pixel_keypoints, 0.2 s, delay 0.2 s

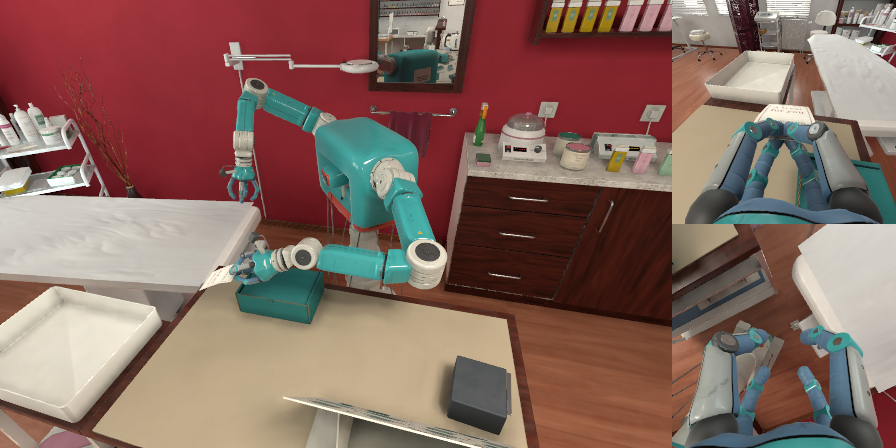R -353 -102 1321, -11 91 39, -7 -40 91, 51, tips 0 -32 123, 32 0 123, 0 32 123, -33 0 123. L -270 129 928, -93 26 26, -20 -95 24, 0, tips 0 6 122, 7 0 122, 0 -6 122, -7 0 121. Base. Camera 817, -4 -83 -56

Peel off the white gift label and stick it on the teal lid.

R407413500405464496409453504t500500500i500500500m500500500r500500500 L438555500398564500399575500t500493496i488500492m499513492r510500494 B496489640
